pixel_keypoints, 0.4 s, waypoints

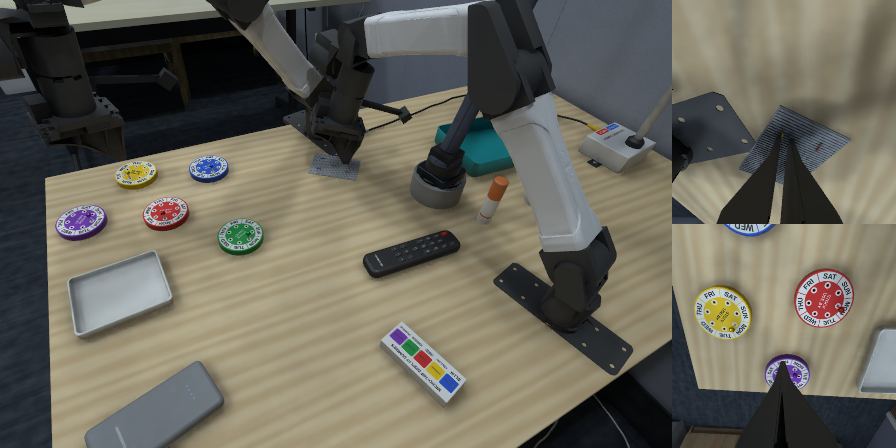R -345 -112 624, -14 73 67, 69 56 -46, 0. L 23 -138 812, -31 68 67, 12 73 -68, 8. Camera 1250, 6 -70 -72

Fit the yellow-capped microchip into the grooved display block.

R266286500283390500288399500 L530325499511406503509395497
